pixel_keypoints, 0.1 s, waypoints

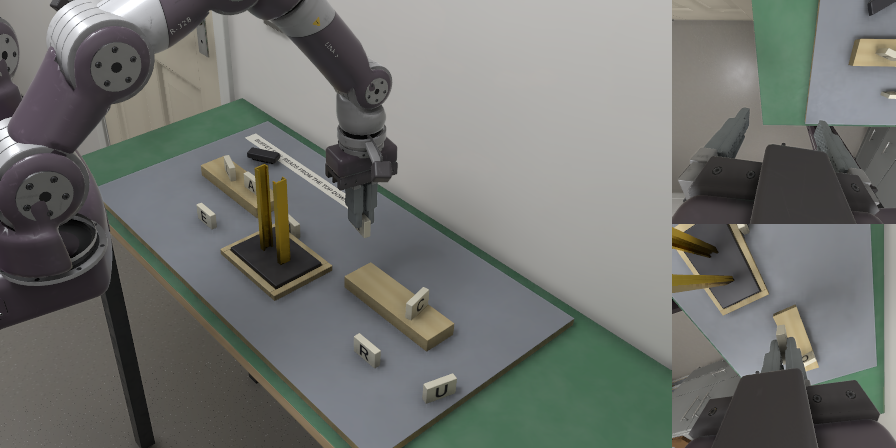R 38 -13 1216, 1 81 59, 89 -28 36, 10. L -419 -314 1530, 0 81 59, 49 51 -70, 94. Base. Camera 871, 0 -81 -59

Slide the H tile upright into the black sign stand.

R485315486481424488492419486 L271164500291271500273238500 B500500500
